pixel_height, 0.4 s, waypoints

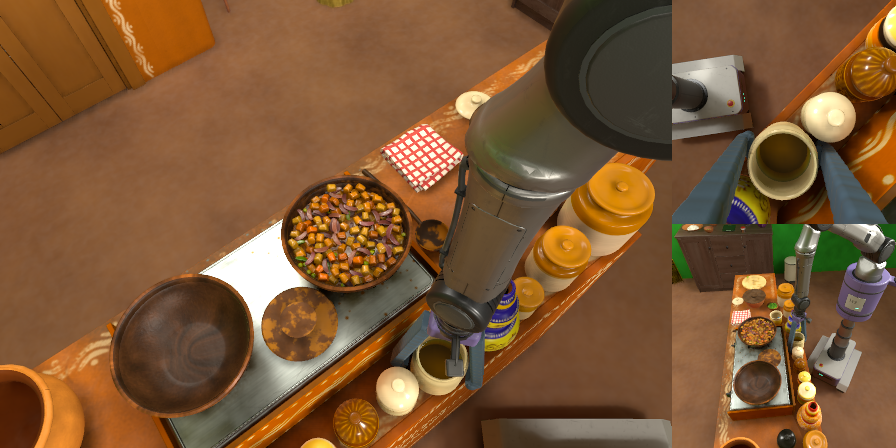R 132 1017 242, 1 100 0, -96 1 28, 119. Camera 1044, -6 87 49, 100 7 0

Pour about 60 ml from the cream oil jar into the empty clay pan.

R435366026500500500460
